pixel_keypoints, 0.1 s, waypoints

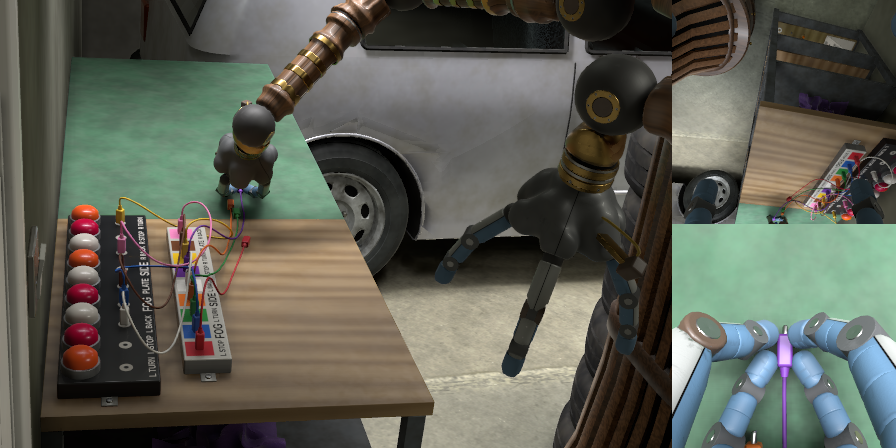R -206 -91 2219, -18 34 92, 72 68 -11, 21, tips 0 -20 179, 18 0 179, 2 21 179, -20 -1 179. L 231 95 1200, -18 80 57, -36 49 -79, 195, tips 0 110 179, 110 0 179, 0 -110 179, -110 0 179. Base. Camera 885, 10 -90 -42

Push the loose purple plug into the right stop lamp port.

R409404501398429501410445501t500506500i493500500m498501500r499502500 L727496501675701500713549501 B500500500
